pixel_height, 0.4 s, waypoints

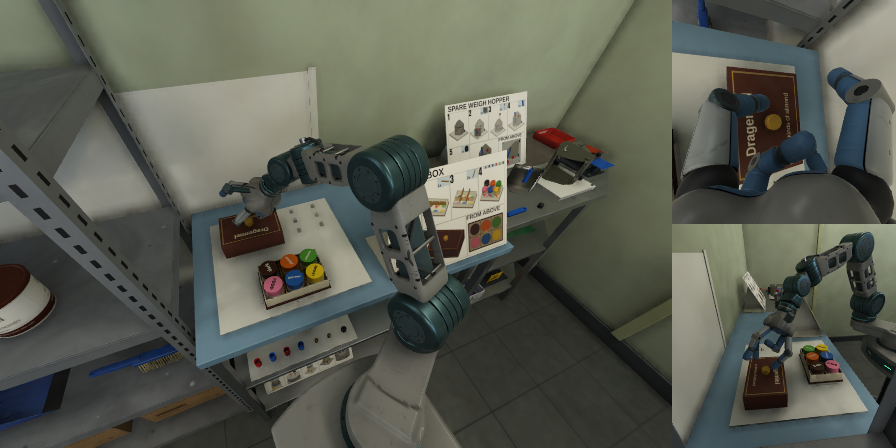R -266 552 592, -60 76 24, 37 0 93, 59, tips 0 -39 158, 83 0 158, 0 39 158, 24 0 98. Base. Camera 673, 0 71 70, 100 -1 0

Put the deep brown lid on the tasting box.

R249220085500500500499t500500500i499500500m500500500r500500501 B500500500
